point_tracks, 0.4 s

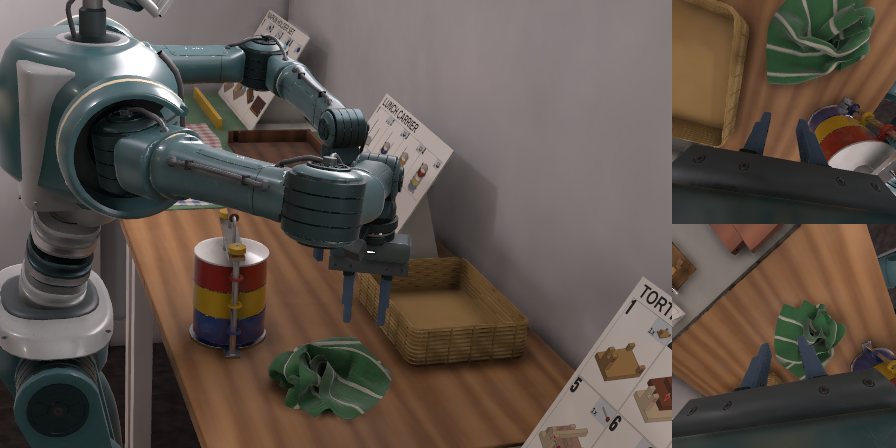R 41 129 1528, -7 93 35, -99 -10 5, 37. L -6 44 1733, -8 93 36, -92 6 -38, 36. Base. Camera 1668, 8 -93 -35
0: (370.5, 235.5, 1.485)
1: (383.4, 315.3, 1.526)
2: (343.5, 311.2, 1.529)
10: (337.2, 180.7, 1.690)
11: (314.9, 251.6, 1.722)
12: (346.9, 249.1, 1.744)
base: (0.000, 0.000, 0.000)

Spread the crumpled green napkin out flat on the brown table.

0: (369.0, 261.8, 1.499)
1: (377.5, 333.7, 1.558)
2: (346.3, 342.5, 1.525)
10: (350.1, 203.4, 1.688)
11: (336.8, 278.5, 1.707)
12: (350.4, 266.8, 1.755)
